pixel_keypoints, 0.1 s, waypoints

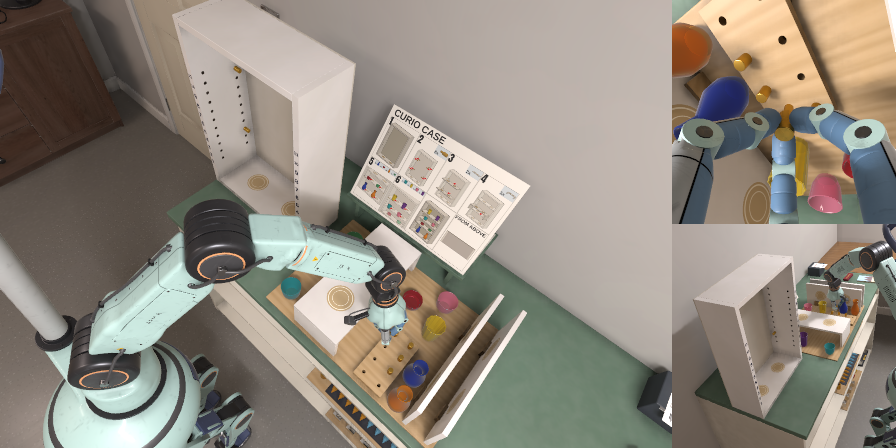R 131 272 979, 14 71 69, 19 -70 69, 7, tips 0 -11 146, 11 7 146, -10 5 146. Base. Camera 1071, 7 -57 -82

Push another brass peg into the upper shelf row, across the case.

R544611485546667478547644490t500525484i471482475m529483475 B500500500
